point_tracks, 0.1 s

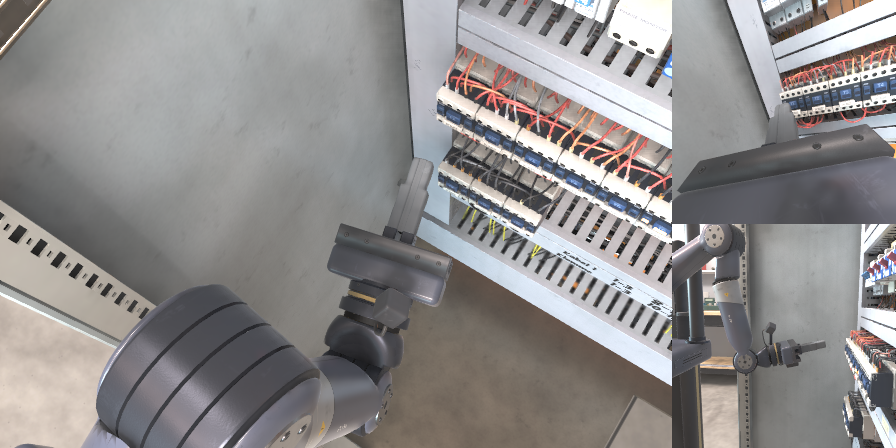R 83 -51 762, 32 -94 9, 93 29 -22, 0. Camera 1598, -12 -33 -94
0: (381.7, 287.7, 0.751)
1: (410.1, 168.7, 0.764)
2: (429.5, 174.3, 0.760)

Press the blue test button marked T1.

0: (381.6, 287.5, 0.750)
1: (410.0, 168.4, 0.763)
2: (429.5, 174.0, 0.759)
